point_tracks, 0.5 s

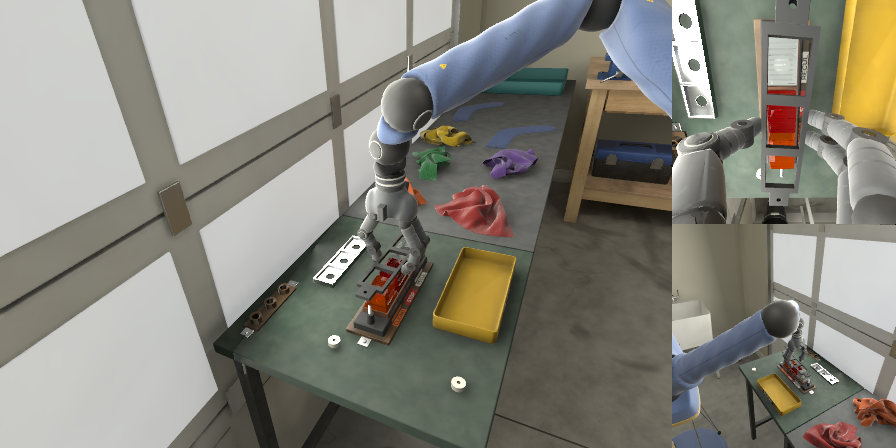R 126 75 931, 9 86 51, 85 20 -49, 53, tips 0 -38 176, 15 37 178, -15 37 178. Base. Camera 1465, -9 -86 -51
0: (390.4, 209.6, 0.870)
1: (377.2, 253.1, 0.949)
2: (407.1, 260.9, 0.913)
3: (0.000, -0.038, 0.176)
4: (0.015, 0.037, 0.178)
5: (-0.015, 0.037, 0.178)
base: (0.000, 0.000, 0.000)

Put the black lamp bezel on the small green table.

0: (389.8, 221.7, 0.789)
1: (384.5, 265.2, 0.873)
2: (398.2, 280.7, 0.826)
3: (0.000, -0.023, 0.173)
4: (0.015, 0.025, 0.176)
5: (-0.015, 0.024, 0.176)
